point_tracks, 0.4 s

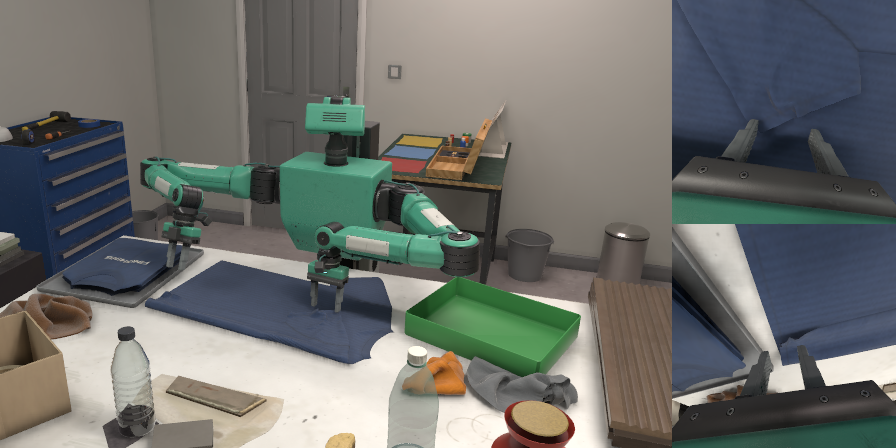R -485 123 1897, -18 98 2, 89 17 -42, 35. L -29 234 1816, -7 96 26, -89 -17 42, 66. Base. Camera 1687, 2 -94 -35
0: (182.0, 224.7, 1.895)
1: (168.0, 261.8, 1.909)
2: (182.3, 265.5, 1.886)
10: (327.6, 264.4, 1.785)
11: (312.0, 300.2, 1.834)
12: (338.3, 307.0, 1.798)
base: (0.000, 0.000, 0.000)

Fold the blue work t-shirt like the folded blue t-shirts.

10: (333.1, 255.1, 1.791)
11: (319.6, 291.6, 1.837)
12: (341.4, 297.0, 1.807)
